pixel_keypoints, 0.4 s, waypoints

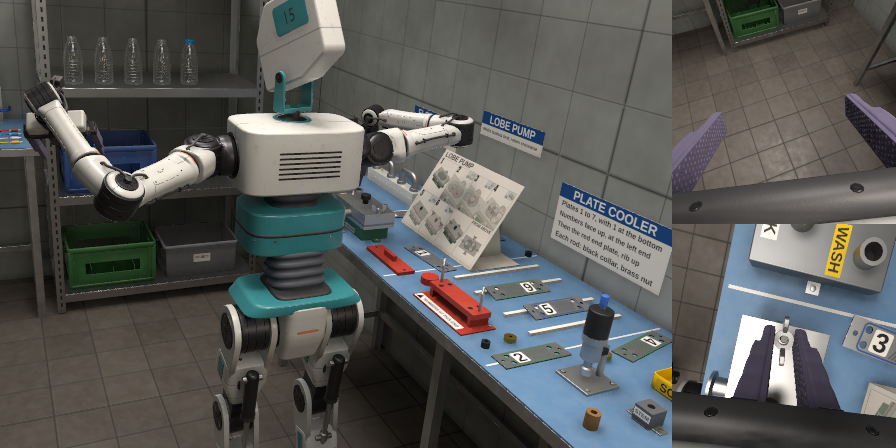R 63 -143 2303, -22 80 56, 86 -11 50, 20. L -671 -185 1708, -12 34 93, 99 -8 15, 128. Base. Camera 833, 9 -93 -36

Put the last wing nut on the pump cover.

R526394501514438503520438499 L225357500
